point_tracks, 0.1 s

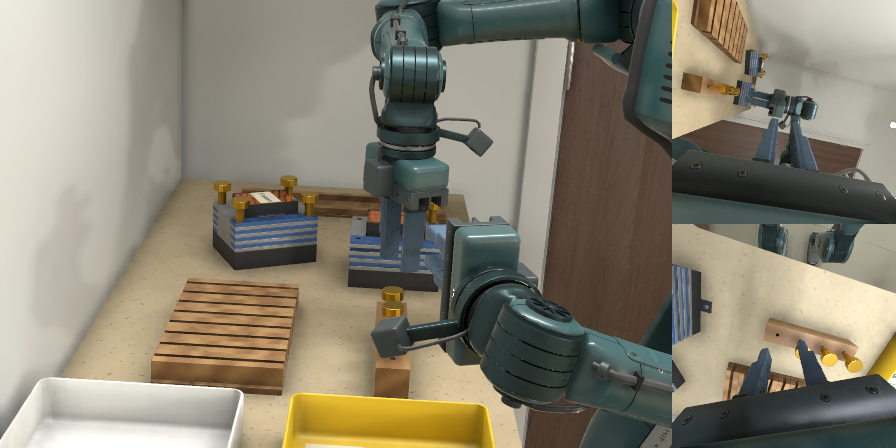R 73 35 1278, -5 94 33, 45 31 -84, 37. L 92 22 989, -23 -33 92, 4 -94 -33, 17. Base. Camera 553, 5 -95 -32
0: (405.8, 152.4, 1.239)
1: (386.7, 245.4, 1.302)
2: (411.3, 262.1, 1.254)
10: (487.6, 301.5, 0.879)
11: (440.8, 228.7, 0.983)
12: (437.9, 267.7, 0.995)
base: (0.000, 0.000, 0.000)

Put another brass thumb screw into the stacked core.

0: (402.5, 158.4, 1.220)
1: (375.4, 254.8, 1.276)
2: (415.9, 267.8, 1.242)
10: (487.6, 301.4, 0.879)
11: (440.8, 228.6, 0.983)
12: (438.0, 267.7, 0.995)
